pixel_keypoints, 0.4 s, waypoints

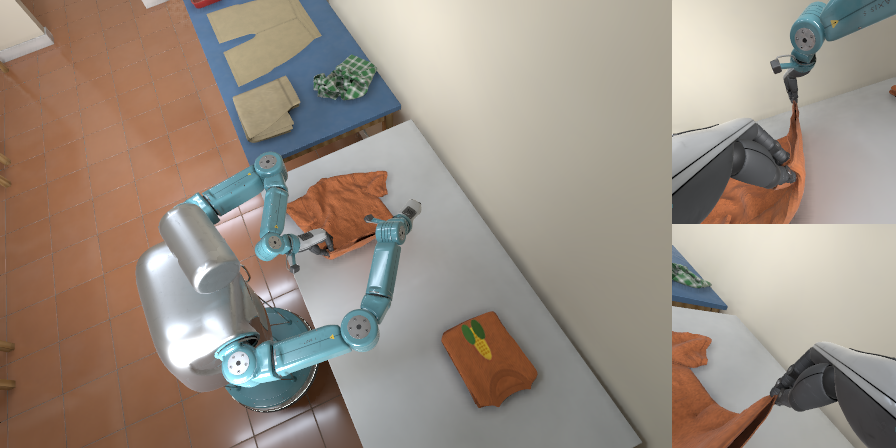R 237 -27 1306, 14 19 97, 65 -76 5, 0, tips 10 45 124, 21 46 124, 5 53 127. L -20 89 1283, 48 50 72, -64 76 -9, 0, tips 12 -41 125, 22 -50 126, 3 -52 126. Base. Camera 2118, -12 -45 -88

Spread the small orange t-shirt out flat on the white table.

R572474501568492501574482501t510537479i496478487m500484491 L473513500t508460478i496526485m502515492 B500500500
